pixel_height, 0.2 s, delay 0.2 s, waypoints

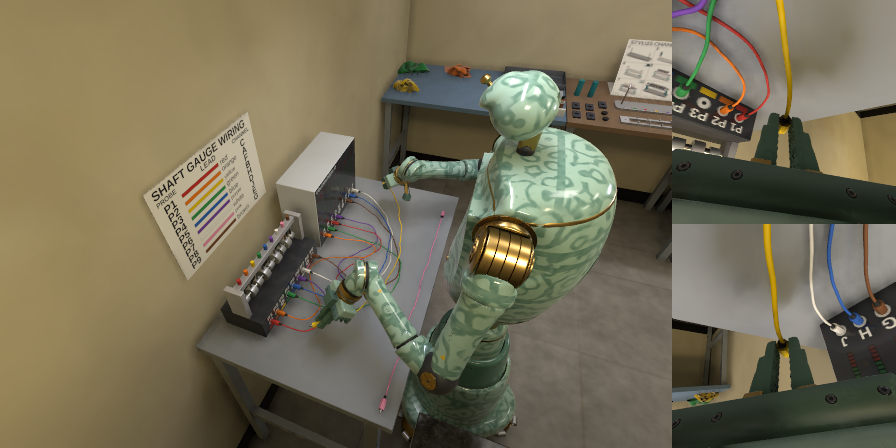R 165 922 1201, -32 76 57, -88 -1 -48, 13. L -90 924 577, -62 77 -17, 25 -2 -97, 13. Base. Camera 1014, -3 68 73, 100 5 0

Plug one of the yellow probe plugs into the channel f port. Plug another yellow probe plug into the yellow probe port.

R368191086500463501487 L303308086500535500487 B500500500
